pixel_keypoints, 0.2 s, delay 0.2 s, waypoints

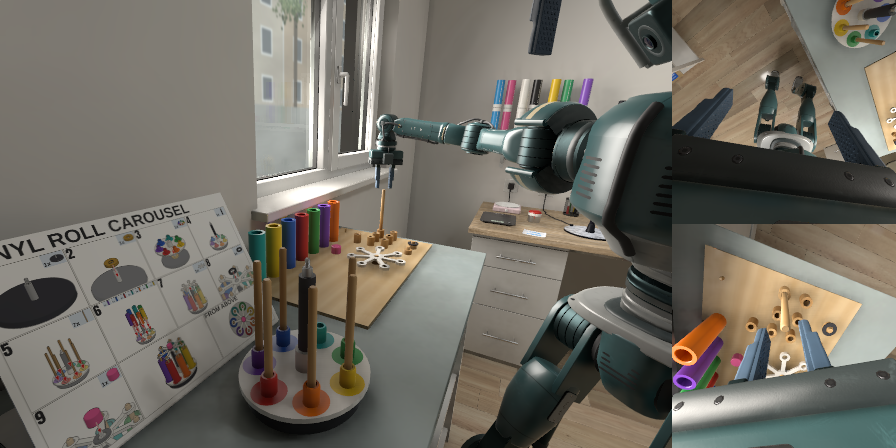R 169 -139 1249, -3 96 29, 100 1 9, 34. L 213 -155 278, -4 96 29, -32 -28 90, 110. Base. Camera 426, 4 -96 -29

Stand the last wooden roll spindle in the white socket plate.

R548408510538458509553458509 L812066499 B500500500
